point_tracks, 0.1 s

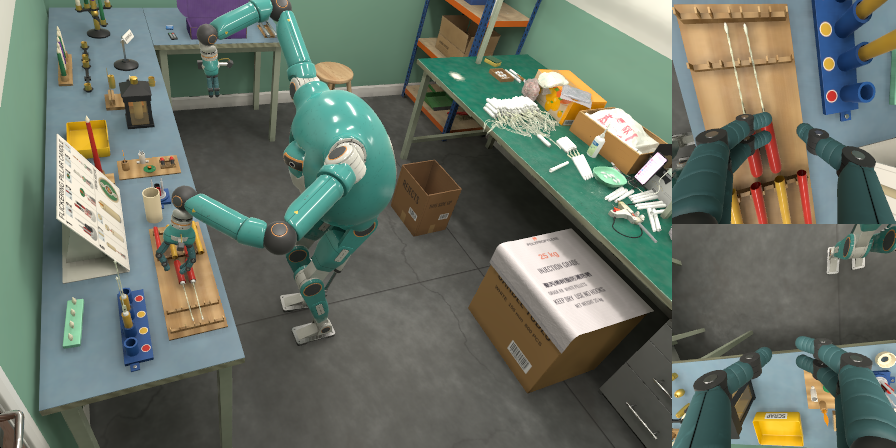R -478 -521 1903, -10 63 77, 25 77 -59, 26, tips 0 -22 145, 12 21 146, -12 21 146. L -488 130 1481, -26 87 42, -93 -11 -34, 27, tips 0 23 145, 12 -21 147, -12 -21 147. Base. Camera 1260, 14 -72 -67
0: (209.3, 62.4, 1.811)
1: (211.8, 86.0, 1.917)
2: (212.9, 93.1, 1.890)
3: (0.000, -0.022, 0.145)
4: (0.012, 0.021, 0.146)
5: (-0.012, 0.021, 0.146)
10: (179.0, 231.9, 1.431)
11: (166.0, 265.3, 1.473)
12: (182.2, 266.6, 1.489)
13: (0.000, 0.023, 0.145)
14: (0.012, -0.021, 0.147)
15: (-0.012, -0.021, 0.147)
base: (0.000, 0.000, 0.000)

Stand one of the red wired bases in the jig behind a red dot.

0: (209.4, 62.4, 1.811)
1: (211.8, 86.0, 1.917)
2: (212.9, 93.1, 1.890)
10: (177.5, 232.9, 1.420)
11: (167.4, 264.5, 1.476)
12: (183.6, 264.2, 1.494)
13: (0.000, 0.022, 0.145)
